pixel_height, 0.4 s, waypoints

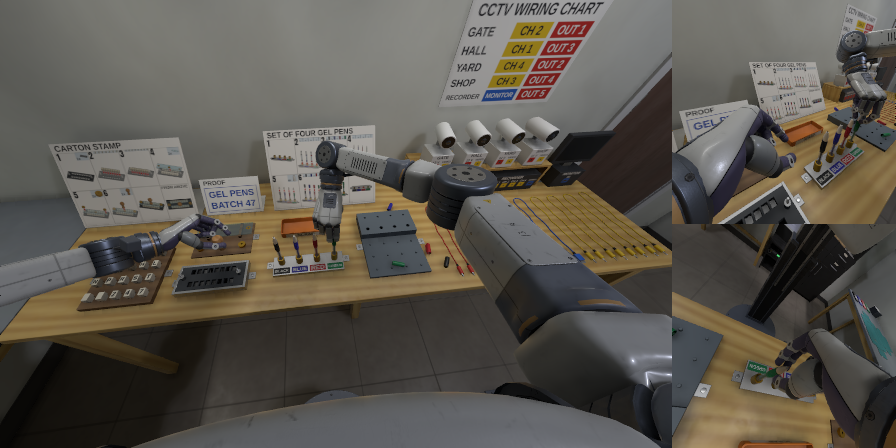R -5 519 417, 0 100 0, -12 0 -99, 14, tips 15 32 124, 24 61 126, 7 60 126, -10 40 66, -21 39 60. L -305 481 372, 72 68 12, -13 30 -94, 10, tips 15 -29 124, 15 -64 125, 7 -44 74, -10 -40 66, -21 -39 60. Base. Head -7 49. Camera 656, 0 75 66, 100 0 0

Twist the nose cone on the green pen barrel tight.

R333233138500500500486t500505500i500492500m500491500l500500500 L223237175500500500501t500500500i500500500m500500499l500500500 B500500500
